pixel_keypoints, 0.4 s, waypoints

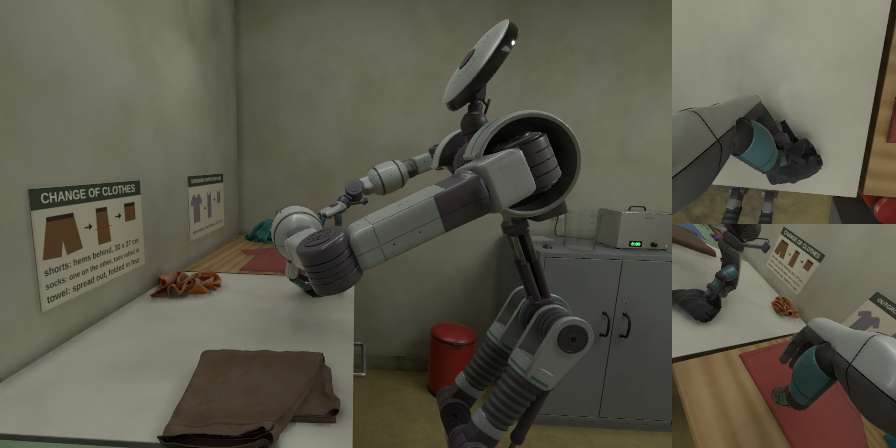R -43 59 1633, -18 98 7, -83 -12 -54, 46, tips 22 25 153, 30 91 154, 6 91 154. L -70 193 1311, 66 53 53, 52 -84 18, 0, tips 19 -46 153, 30 -64 155, 6 -63 153. Base. Camera 1291, 2 -99 -16

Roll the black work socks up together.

R494479500494520498484518502t500500500i500501500m500500500 L453558495479579496476586496t507463484i498527487m500508495 B500500500
